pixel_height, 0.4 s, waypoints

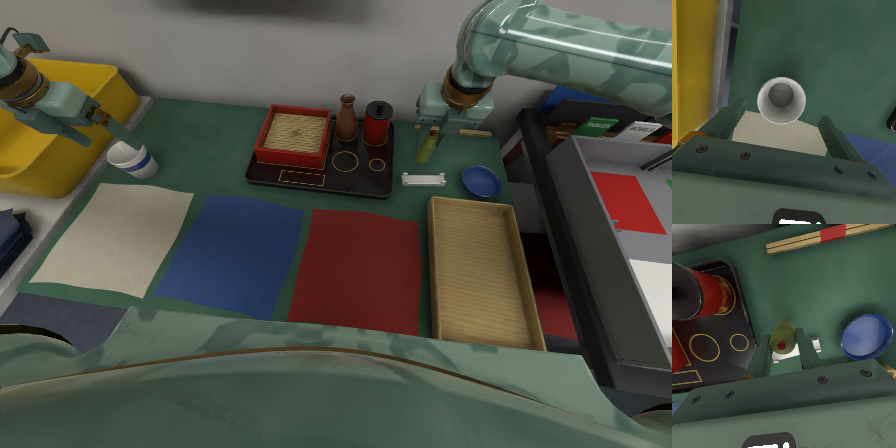R 203 356 373, 1 98 18, 100 1 -10, 33. L -463 337 350, 2 99 17, 100 0 -9, 102. Base. Head 6 64. Camera 438, 0 90 44, 100 0 0

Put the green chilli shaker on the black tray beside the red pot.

R407136094500500500496 L107140101 B500500500 E500499
